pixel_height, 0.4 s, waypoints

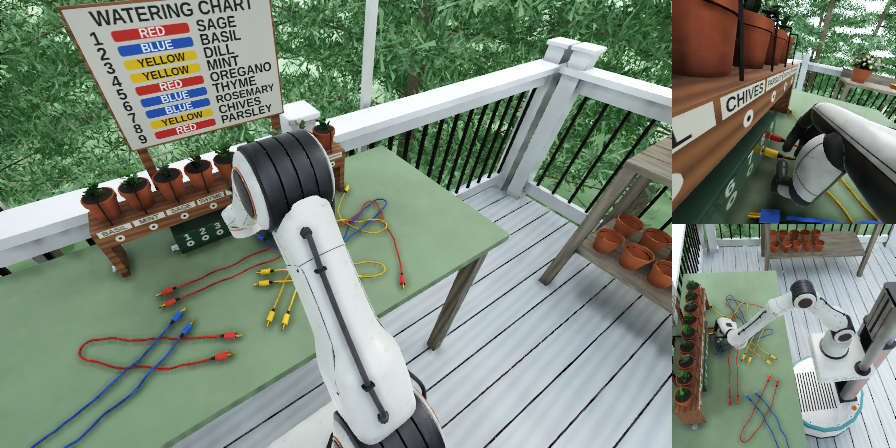R -145 697 761, -9 87 48, 82 -21 53, 5, tips 25 48 155, 25 86 157, 9 61 104, -14 57 89, -30 54 82. Base. Head -33 44. Camera 721, 0 69 72, 100 0 0

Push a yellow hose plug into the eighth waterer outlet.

R291215025500500500499t500500500i500500500m500500501r499500505l500501503 B500500500
